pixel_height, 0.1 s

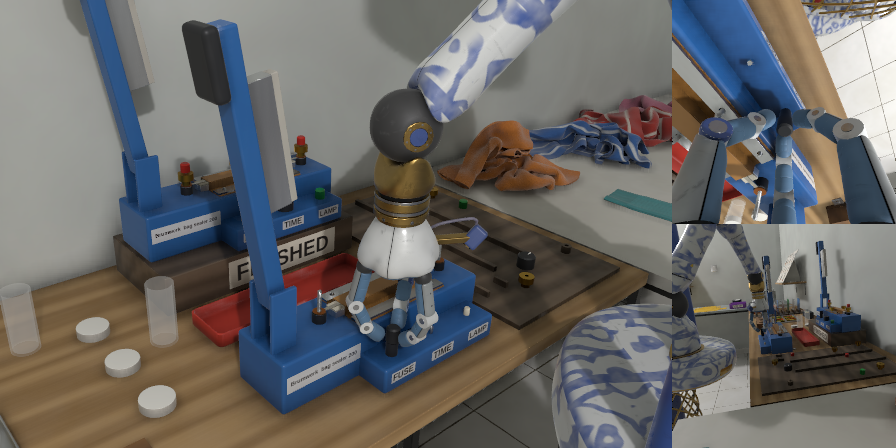R 83 456 673, 2 100 4, -33 4 -94, 21, tips 0 -19 146, 16 9 146, -16 9 147. Base. Camera 528, 1 43 90, 100 -3 0

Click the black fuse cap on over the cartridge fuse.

R393323076500500500501t500500500i500500500m500500500 B500500500
